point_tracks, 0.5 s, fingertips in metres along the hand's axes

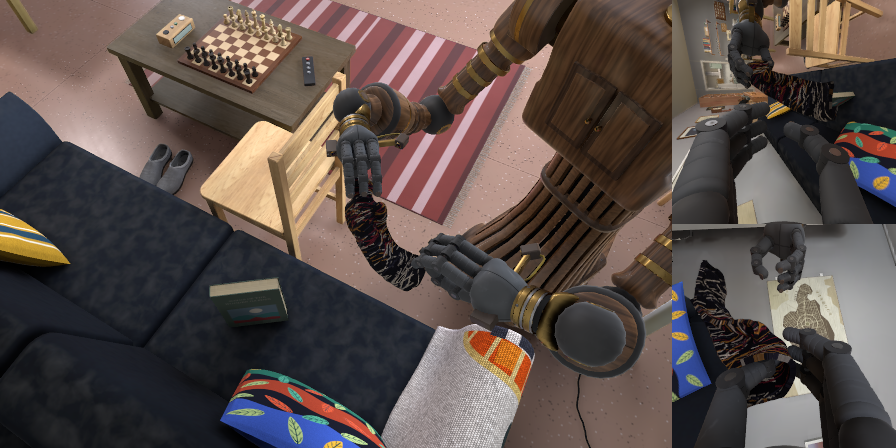R 46 -53 802, 6 78 -63, -3 -63 -78, 1, tips 0 -8 144, 23 8 146, 0 10 146, -23 8 146. L 150 65 730, -67 -29 68, 34 70 63, 19, tips 0 9 144, 23 -25 146, 0 -28 146, -23 -27 146. Camera 1688, -2 -51 -86
0: (355.9, 144.2, 0.877)
1: (362.2, 195.7, 0.810)
2: (362.4, 187.4, 0.793)
3 thumb: (0.000, -0.008, 0.144)
4 index: (0.023, 0.008, 0.146)
5 middle: (0.000, 0.010, 0.146)
6 ring: (-0.023, 0.008, 0.146)
10: (502.9, 295.8, 0.649)
11: (434.6, 273.0, 0.743)
12: (429.4, 256.9, 0.718)
13 thumb: (0.000, 0.009, 0.144)
14 index: (0.023, -0.025, 0.146)
15 middle: (0.000, -0.028, 0.146)
16 ring: (-0.023, -0.027, 0.146)

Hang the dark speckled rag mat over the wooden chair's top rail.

0: (355.6, 143.9, 0.877)
1: (361.9, 195.2, 0.810)
2: (362.0, 187.3, 0.794)
3 thumb: (0.000, -0.004, 0.143)
5 middle: (0.000, 0.003, 0.143)
10: (503.1, 295.6, 0.649)
11: (437.1, 280.1, 0.754)
12: (427.0, 248.6, 0.706)
13 thumb: (0.000, 0.038, 0.145)
14 index: (0.023, -0.035, 0.147)
15 middle: (0.000, -0.035, 0.147)
16 ring: (-0.023, -0.036, 0.147)
